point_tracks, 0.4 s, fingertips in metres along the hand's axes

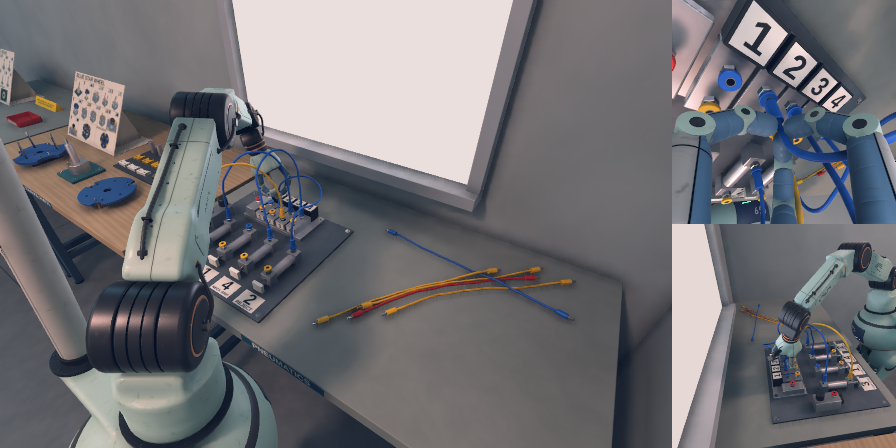R -171 -86 1101, 36 83 43, 84 -8 -54, 6, tips 0 -15 133, 8 4 133, -8 4 133. Base. Camera 693, -1 -80 -60
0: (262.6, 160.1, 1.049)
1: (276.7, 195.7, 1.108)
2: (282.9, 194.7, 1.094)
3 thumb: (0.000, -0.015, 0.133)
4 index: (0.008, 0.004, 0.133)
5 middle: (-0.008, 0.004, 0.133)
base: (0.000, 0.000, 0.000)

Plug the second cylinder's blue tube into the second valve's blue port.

0: (262.3, 161.2, 1.054)
1: (277.1, 196.4, 1.111)
2: (281.9, 195.6, 1.100)
3 thumb: (0.000, -0.011, 0.132)
4 index: (0.005, 0.003, 0.132)
5 middle: (-0.004, 0.002, 0.132)
